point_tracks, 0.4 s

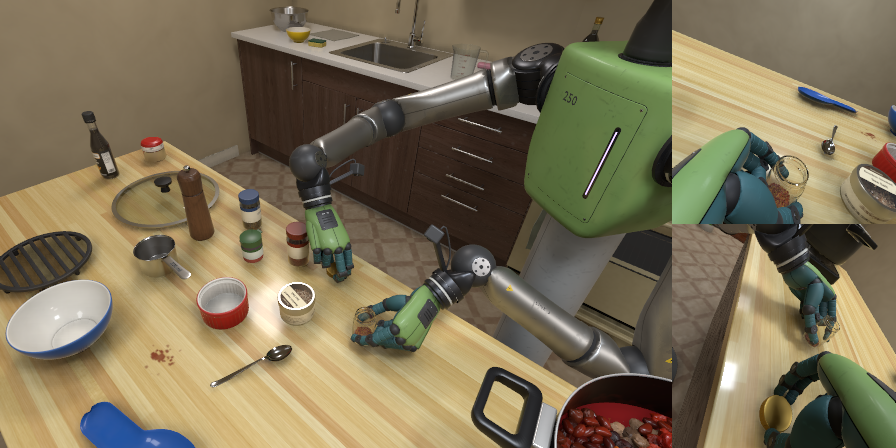R -1 90 807, -2 79 61, 41 56 -72, 33, tips 15 22 124, 24 71 126, 7 70 125, -10 42 56, -22 42 51. L 43 180 675, -82 29 50, 25 -59 76, 17, tips 15 -25 124, 15 -69 125, 6 -45 63, -10 -43 56, -22 -42 51. Camera 581, 2 -79 -61
0: (335.3, 220.4, 0.734)
1: (329.3, 258.1, 0.827)
2: (339.8, 274.5, 0.788)
3: (0.015, 0.022, 0.124)
4: (0.024, 0.071, 0.126)
5: (0.007, 0.070, 0.125)
6: (-0.010, 0.042, 0.056)
7: (-0.022, 0.042, 0.051)
10: (423.5, 314.1, 0.615)
11: (361.6, 318.0, 0.689)
12: (357.4, 335.0, 0.661)
13: (0.015, -0.025, 0.124)
14: (0.015, -0.069, 0.125)
15: (0.006, -0.045, 0.063)
16: (-0.010, -0.043, 0.056)
17: (-0.022, -0.042, 0.051)

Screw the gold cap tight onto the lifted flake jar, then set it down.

0: (335.3, 220.4, 0.734)
1: (330.6, 260.3, 0.821)
2: (338.3, 272.2, 0.794)
3: (0.016, 0.035, 0.122)
4: (0.023, 0.063, 0.124)
5: (0.006, 0.064, 0.123)
6: (-0.011, 0.042, 0.056)
7: (-0.022, 0.042, 0.050)
10: (423.5, 314.2, 0.615)
11: (361.8, 317.7, 0.690)
12: (357.3, 335.3, 0.660)
13: (0.015, -0.023, 0.124)
14: (0.015, -0.070, 0.125)
16: (-0.010, -0.042, 0.056)
17: (-0.021, -0.041, 0.051)
